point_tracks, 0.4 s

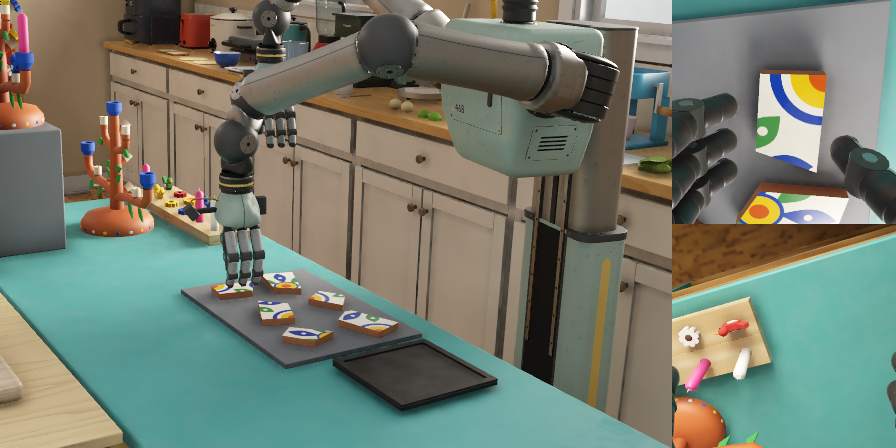R -135 -187 1980, -3 96 27, 36 26 -89, 126, tips 0 -75 145, 23 74 147, 0 74 147, -23 74 147. L -177 82 1710, -3 96 27, -39 -26 88, 56, tips 0 38 145, 23 -36 147, 0 -36 147, -23 -36 147. Base. Camera 599, 3 -96 -27
0: (269.9, 73.7, 1.948)
1: (258.8, 126.3, 2.046)
2: (280.3, 138.7, 1.915)
3: (0.000, -0.075, 0.145)
4: (0.023, 0.074, 0.147)
5: (0.000, 0.074, 0.147)
6: (-0.023, 0.074, 0.147)
10: (235.5, 203.9, 1.678)
11: (229.3, 262.8, 1.744)
12: (242.2, 275.8, 1.677)
13: (0.000, 0.038, 0.145)
14: (0.023, -0.036, 0.147)
15: (0.000, -0.036, 0.147)
16: (-0.023, -0.036, 0.147)
base: (0.000, 0.000, 0.000)

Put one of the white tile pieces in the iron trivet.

0: (270.2, 73.5, 1.947)
1: (259.1, 126.1, 2.044)
2: (280.7, 138.5, 1.914)
10: (234.2, 204.2, 1.680)
11: (228.2, 262.8, 1.747)
12: (240.0, 276.1, 1.678)
